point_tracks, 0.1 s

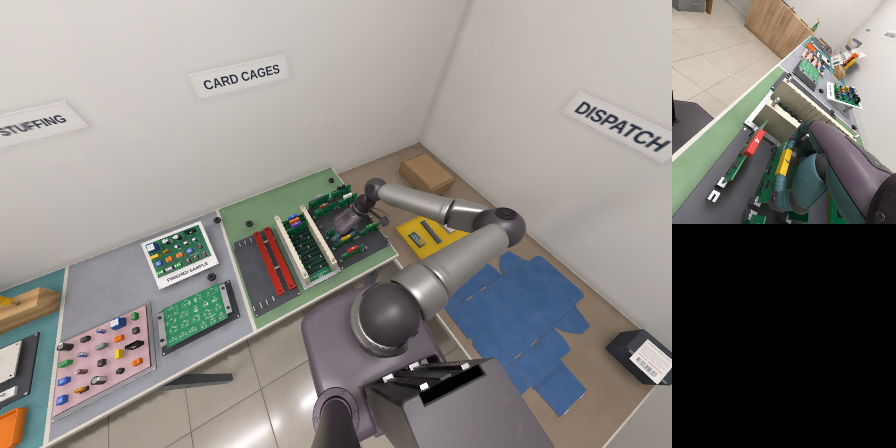R 35 56 869, -1 55 83, -88 39 -28, 22, tips 16 21 106, 17 72 107, 6 44 71, -10 40 62, -21 39 56. Base. Camera 823, 0 -55 -84
0: (345.8, 220.0, 0.769)
1: (348.7, 235.3, 0.875)
2: (339.4, 239.7, 0.863)
3: (0.016, 0.021, 0.106)
4: (0.017, 0.072, 0.107)
5: (0.006, 0.044, 0.071)
6: (-0.010, 0.040, 0.062)
7: (-0.021, 0.039, 0.056)
base: (0.000, 0.000, 0.000)

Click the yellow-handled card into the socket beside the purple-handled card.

0: (346.3, 213.5, 0.738)
1: (347.5, 231.0, 0.841)
2: (341.2, 233.9, 0.834)
3: (0.017, 0.028, 0.105)
4: (0.018, 0.065, 0.105)
5: (0.006, 0.044, 0.068)
6: (-0.010, 0.040, 0.060)
7: (-0.020, 0.040, 0.054)
